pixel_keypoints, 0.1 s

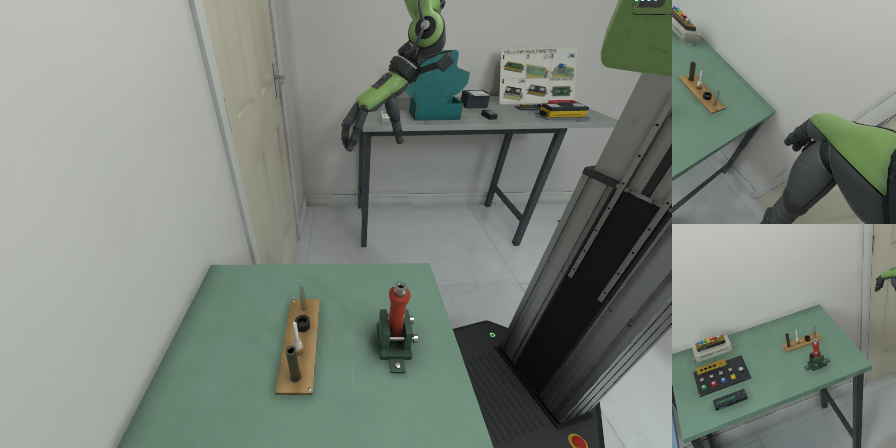R 86 -181 674, 3 82 58, -97 17 -20, 96, tips 15 -12 123, 21 106 124, 4 106 125, -13 107 122. Base. Camera 473, -2 -82 -57

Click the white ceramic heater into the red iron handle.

R540289501562372501513381500 B476499565
